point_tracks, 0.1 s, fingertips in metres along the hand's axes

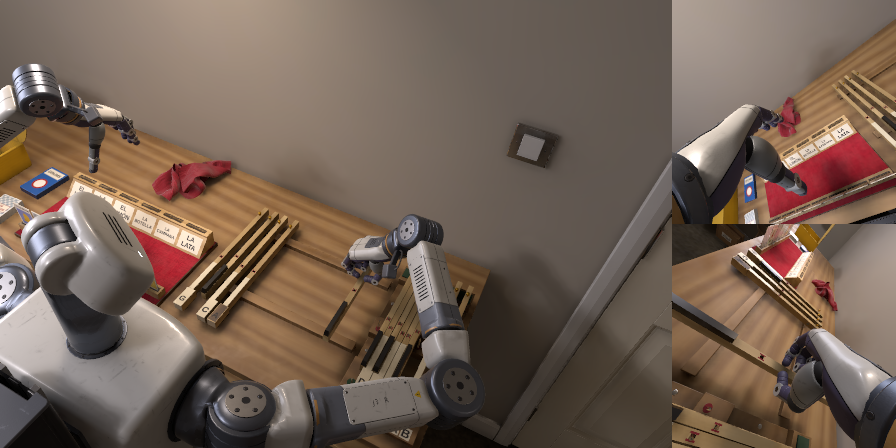R 60 127 1211, -6 70 71, -88 -37 30, 1, tips 18 34 106, 19 57 107, 6 44 69, -10 41 61, -22 40 55. L -475 -152 1118, -6 72 70, -46 60 -66, 96, tips 15 12 123, 21 -106 124, 4 -106 125, -13 -107 122, -28 -104 102. Base. Camera 1031, 6 -71 -70
0: (365.7, 243.0, 1.126)
1: (364.8, 279.8, 1.207)
2: (356.6, 276.1, 1.214)
3 thumb: (0.018, 0.034, 0.106)
4 index: (0.019, 0.057, 0.107)
5 middle: (0.006, 0.044, 0.069)
6 ring: (-0.010, 0.041, 0.061)
7 little: (-0.022, 0.040, 0.055)
10: (99.0, 102.9, 1.035)
11: (92.5, 166.3, 1.080)
12: (132.6, 138.6, 1.156)
13 thumb: (0.015, 0.012, 0.123)
14 index: (0.021, -0.106, 0.124)
15 middle: (0.004, -0.106, 0.125)
16 ring: (-0.013, -0.107, 0.122)
17 little: (-0.028, -0.104, 0.102)
base: (0.000, 0.000, 0.000)

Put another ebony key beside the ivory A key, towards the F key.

0: (390.0, 252.8, 1.109)
1: (387.2, 289.5, 1.191)
2: (379.2, 285.9, 1.197)
3 thumb: (0.018, 0.036, 0.105)
4 index: (0.019, 0.056, 0.107)
7 little: (-0.021, 0.040, 0.056)
10: (99.1, 103.0, 1.035)
11: (92.6, 166.4, 1.080)
12: (132.6, 138.7, 1.157)
